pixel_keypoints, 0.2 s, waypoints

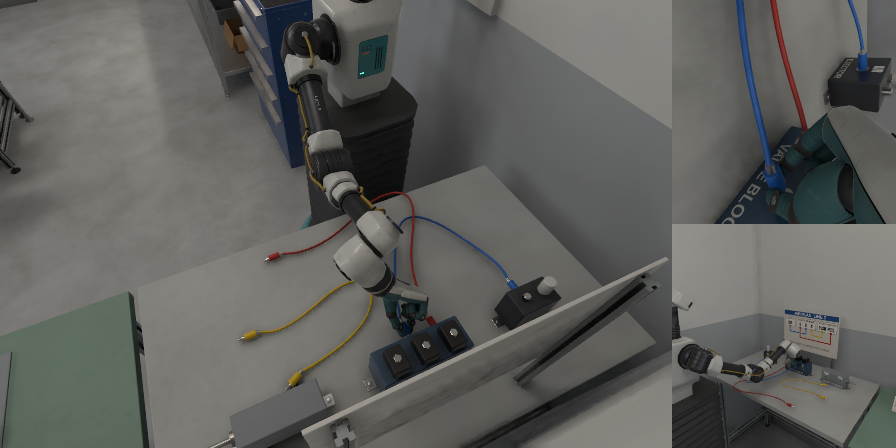R 152 226 811, 15 96 24, 86 -25 45, 1, tips 14 35 124, 17 56 126, 7 45 63, -10 43 56, -22 41 51. Base. Camera 1700, -3 -60 -80

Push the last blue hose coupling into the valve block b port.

R563579498566657501571653497t500515495i502483493m500500501r500500500l501499501
